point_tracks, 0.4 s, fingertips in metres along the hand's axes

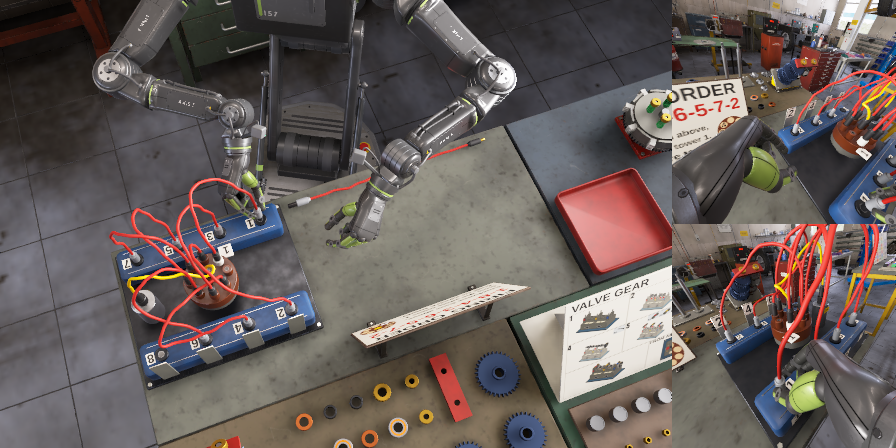R -182 -31 1487, 50 70 51, -65 69 -31, 4, tips 15 34 124, 15 60 126, 7 45 62, -11 43 56, -22 42 51. L -11 21 1395, -71 31 63, -5 -92 40, 10, tips 16 -29 124, 15 -65 125, 7 -43 74, -10 -40 66, -22 -39 60. Base. Camera 1458, 0 -40 -92
0: (224.7, 170.6, 1.427)
1: (259.0, 206.0, 1.491)
2: (251.9, 213.1, 1.484)
3 thumb: (0.015, 0.034, 0.124)
4 index: (0.015, 0.060, 0.126)
5 middle: (0.007, 0.045, 0.062)
6 ring: (-0.011, 0.043, 0.056)
7 little: (-0.022, 0.042, 0.051)
10: (371.3, 214.9, 1.319)
11: (329.3, 226.3, 1.401)
12: (330.0, 239.4, 1.389)
13 thumb: (0.016, -0.029, 0.124)
14 index: (0.015, -0.065, 0.125)
15 middle: (0.007, -0.043, 0.074)
16 ring: (-0.010, -0.040, 0.066)
17 little: (-0.022, -0.039, 0.060)
base: (0.000, 0.000, 0.000)

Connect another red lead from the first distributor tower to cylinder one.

0: (225.3, 171.9, 1.430)
1: (259.0, 207.8, 1.494)
2: (252.9, 213.8, 1.487)
3 thumb: (0.017, 0.051, 0.118)
4 index: (0.018, 0.042, 0.120)
5 middle: (0.007, 0.045, 0.063)
6 ring: (-0.011, 0.044, 0.056)
7 little: (-0.021, 0.041, 0.051)
10: (371.5, 214.8, 1.319)
11: (329.4, 226.3, 1.401)
12: (330.1, 239.3, 1.389)
13 thumb: (0.015, -0.029, 0.124)
14 index: (0.015, -0.066, 0.125)
15 middle: (0.007, -0.044, 0.073)
17 little: (-0.021, -0.039, 0.060)
